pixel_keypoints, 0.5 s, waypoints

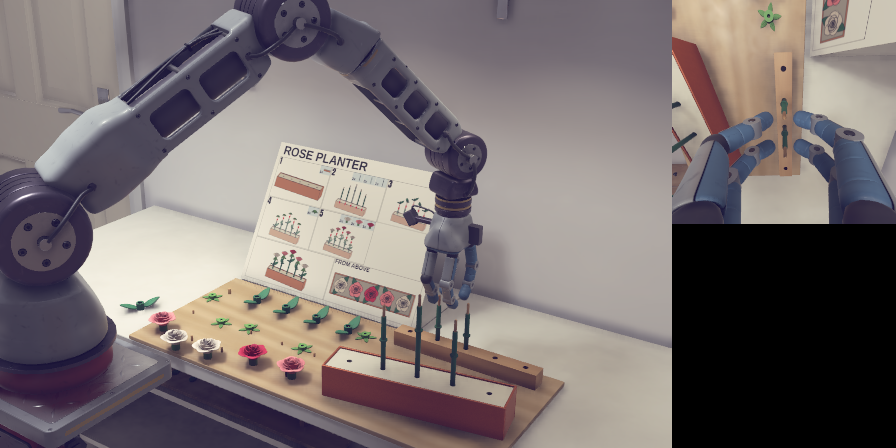R 191 118 1518, 0 93 37, 57 -31 76, 22, tips 18 -19 146, 18 19 147, -18 19 146, -18 -19 146. Base. Camera 802, 0 -93 -37

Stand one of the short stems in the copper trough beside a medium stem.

R613535509605637510615625508t500503500i500497500m500497500r500502500 B500500500
